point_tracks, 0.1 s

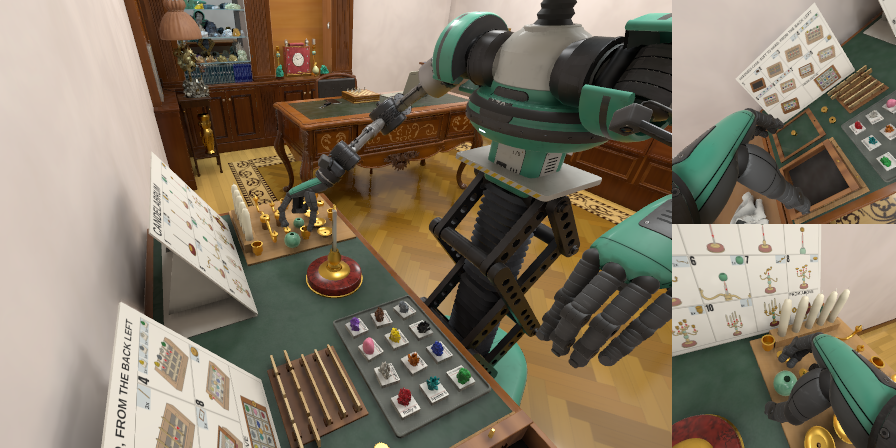R -104 1 913, -13 99 11, -94 -16 29, 58, tips 15 10 125, 24 83 125, 6 83 125, -10 40 66, -22 40 59. L 262 94 346, 0 85 53, 91 -22 34, 96, tips 15 12 123, 21 -106 124, 4 -106 125, -13 -107 122, -28 -104 102. Base. Camera 579, 0 -85 -53
0: (301.6, 179.0, 0.900)
1: (309.7, 225.7, 0.902)
2: (283.5, 221.2, 0.925)
3: (0.015, 0.010, 0.125)
4: (0.024, 0.083, 0.125)
5: (0.006, 0.083, 0.125)
6: (-0.010, 0.040, 0.066)
7: (-0.022, 0.040, 0.059)
10: (648.9, 213.6, 0.283)
11: (626.7, 298.4, 0.366)
12: (552.2, 333.5, 0.326)
13: (0.015, 0.012, 0.123)
14: (0.021, -0.106, 0.124)
15: (0.004, -0.106, 0.125)
16: (-0.013, -0.107, 0.122)
17: (-0.028, -0.104, 0.102)
base: (0.000, 0.000, 0.000)

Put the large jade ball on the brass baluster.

0: (298.1, 181.3, 0.922)
1: (304.8, 227.2, 0.923)
2: (279.2, 222.1, 0.946)
3: (0.015, 0.011, 0.125)
6: (-0.010, 0.041, 0.066)
7: (-0.021, 0.039, 0.059)
10: (648.5, 213.9, 0.283)
11: (626.5, 298.6, 0.366)
12: (552.0, 333.7, 0.326)
